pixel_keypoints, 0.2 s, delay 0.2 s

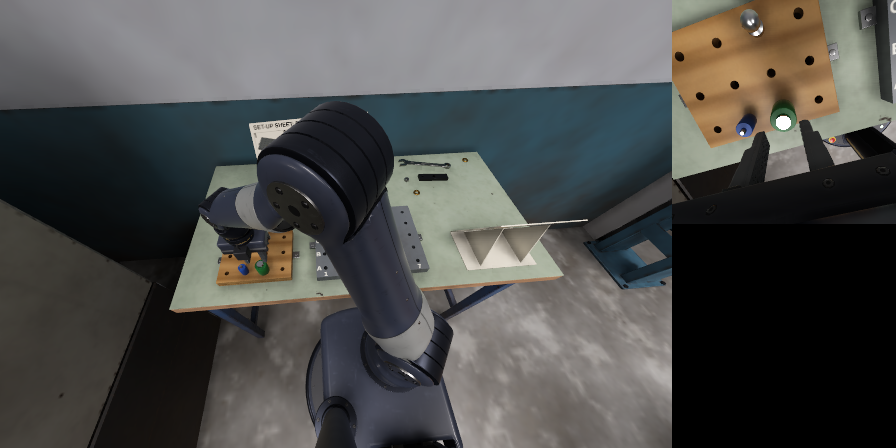R -228 97 639, 0 57 82, 100 -7 4, 37. Base. Head -5 55. Camera 695, 0 -57 -82

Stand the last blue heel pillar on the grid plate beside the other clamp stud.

R388530557395561548414559548 B500500500
